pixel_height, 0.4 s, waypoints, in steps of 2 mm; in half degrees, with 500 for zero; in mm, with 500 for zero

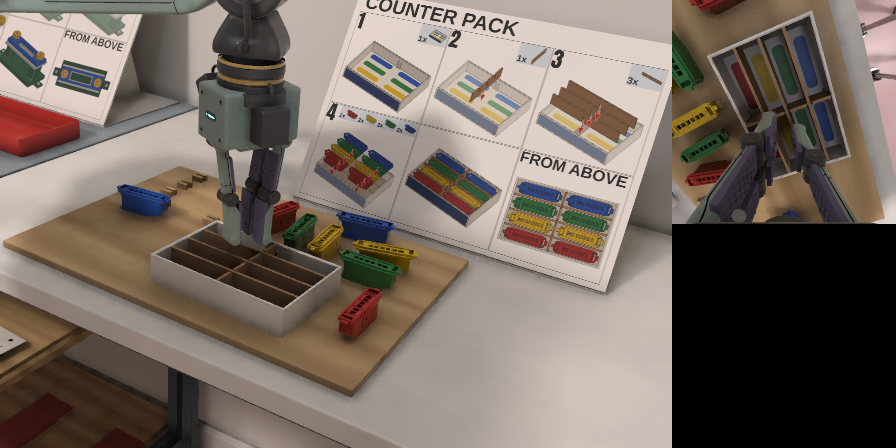R -62 340 689, 0 100 -1, -79 0 -62, 15. Camera 1236, 4 43 90, 100 -10 0

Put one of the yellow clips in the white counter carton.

R298211447501578500500
